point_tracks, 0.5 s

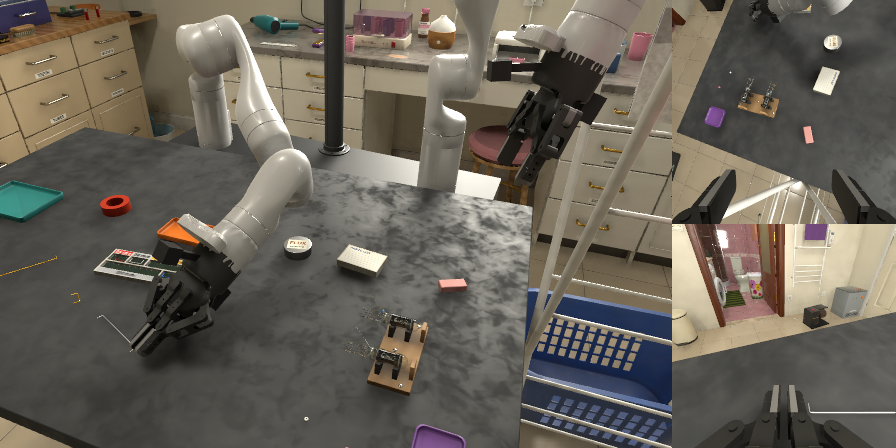R -258 156 666, -60 74 -31, -75 -38 55, 6. L 242 -80 647, -37 85 38, 6 -39 92, 85. Camera 536, 1 -83 -56
0: (208.1, 269.2, 0.704)
1: (154.0, 340.4, 0.659)
2: (143.9, 330.8, 0.673)
10: (564.5, 77.8, 0.601)
11: (504.5, 153.5, 0.695)
12: (527.2, 175.3, 0.598)

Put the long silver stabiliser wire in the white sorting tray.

0: (198.0, 266.8, 0.723)
1: (145.0, 336.1, 0.678)
2: (134.7, 326.2, 0.693)
10: (564.4, 77.7, 0.601)
11: (504.4, 153.4, 0.695)
12: (527.2, 175.2, 0.598)
